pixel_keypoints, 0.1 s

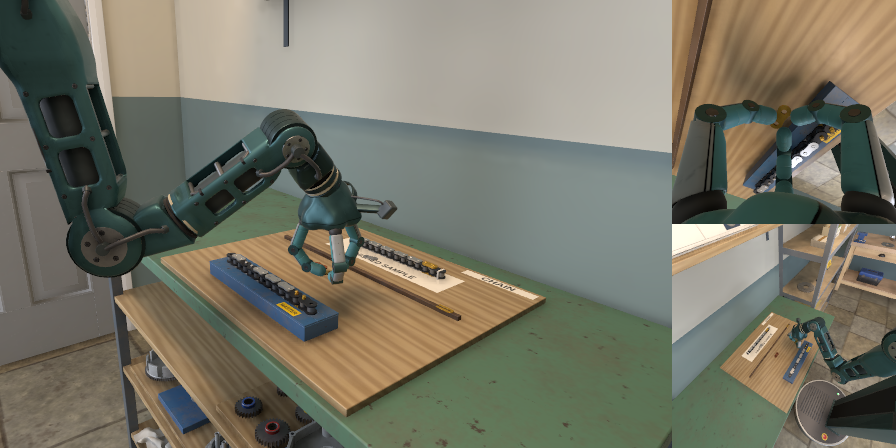R -8 86 738, 3 94 33, -72 25 -64, 18, tips 0 -18 137, 15 9 136, -15 8 136. Base. Camera 368, 3 -95 -30

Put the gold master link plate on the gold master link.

R470481455479588451466594464t500504498i498496498m501497498 B500500500
